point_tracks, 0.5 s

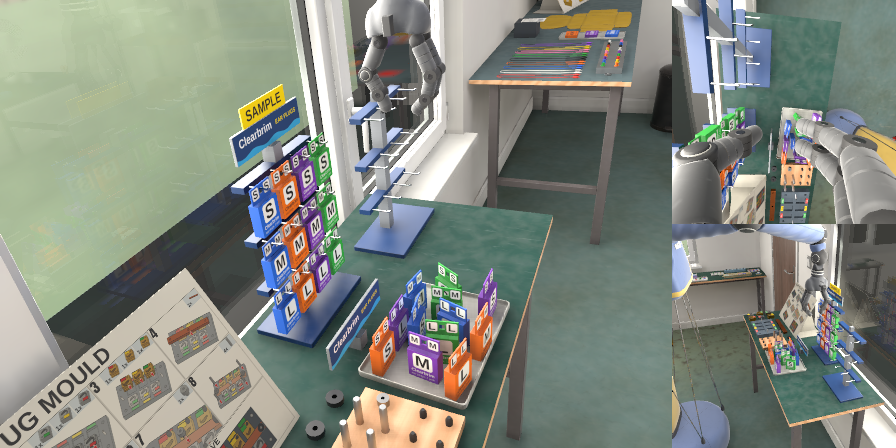R 125 -221 959, 17 87 47, 88 8 -47, 43, tips 0 -40 177, 15 25 178, -15 26 178. Base. Camera 692, -13 -86 -50
0: (397.4, 29.9, 0.902)
1: (388.6, 99.9, 0.974)
2: (421.8, 99.1, 0.944)
3: (0.000, -0.040, 0.177)
4: (0.015, 0.025, 0.178)
5: (-0.015, 0.026, 0.178)
base: (0.000, 0.000, 0.000)

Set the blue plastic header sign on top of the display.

0: (395.5, 57.5, 0.868)
1: (394.1, 128.1, 0.932)
2: (414.1, 128.0, 0.915)
3: (0.000, -0.020, 0.174)
4: (0.015, 0.014, 0.176)
5: (-0.015, 0.014, 0.177)
